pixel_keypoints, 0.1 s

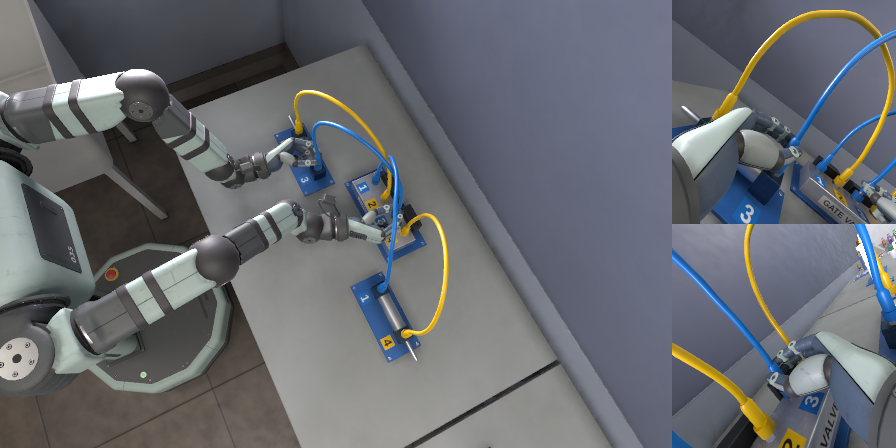R 137 -28 991, 77 -58 27, 64 72 -28, 8, tips 15 29 104, 20 50 105, 5 49 105, -8 36 47. L -48 -153 1022, 94 33 -8, -34 92 -21, 7, tips 17 -31 104, 19 -52 106, 7 -50 105, -8 -36 47. Base. Camera 1009, 5 -31 -95

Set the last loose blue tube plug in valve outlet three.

R519527505554477505560487508t499524489i497487494m499487493r500500500 L432380504477410506480399505t499475487i498515494m498513493r500500500 B500500500
